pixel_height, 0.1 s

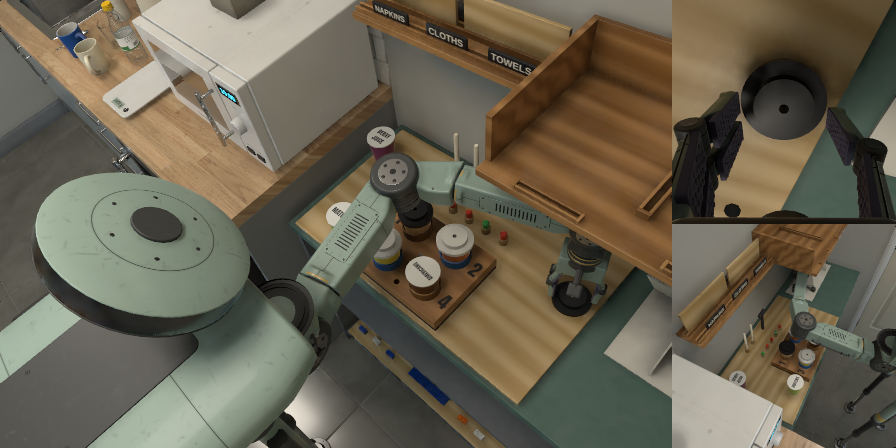R 278 1070 540, 0 100 0, 89 0 -46, 70. Base. Camera 1128, -17 79 58, 98 21 0

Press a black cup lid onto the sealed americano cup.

R573293043500500500500
